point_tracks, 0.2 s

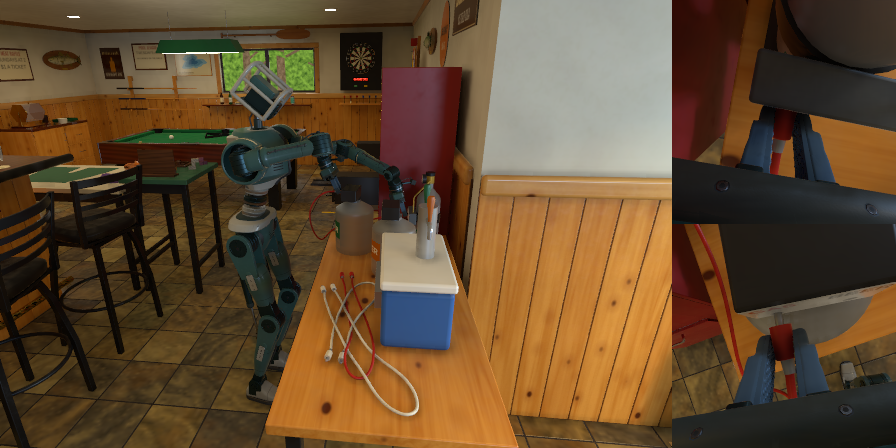R 14 -155 1906, 44 87 22, -25 35 -90, 17. L 335 -53 2003, 35 89 30, -12 36 -92, 17. Base. Camera 1605, -1 -93 -36
0: (326.7, 166.2, 1.880)
1: (339.1, 188.4, 1.923)
2: (337.1, 190.7, 1.889)
10: (396.3, 189.6, 1.966)
11: (403.9, 213.4, 1.986)
12: (403.6, 210.8, 2.020)
base: (0.000, 0.000, 0.000)

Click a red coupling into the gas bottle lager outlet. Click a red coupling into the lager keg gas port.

0: (327.3, 166.2, 1.879)
1: (339.2, 189.0, 1.914)
2: (338.1, 190.2, 1.896)
10: (396.1, 189.8, 1.967)
11: (404.0, 212.8, 1.993)
12: (403.9, 211.4, 2.012)
base: (0.000, 0.000, -0.001)
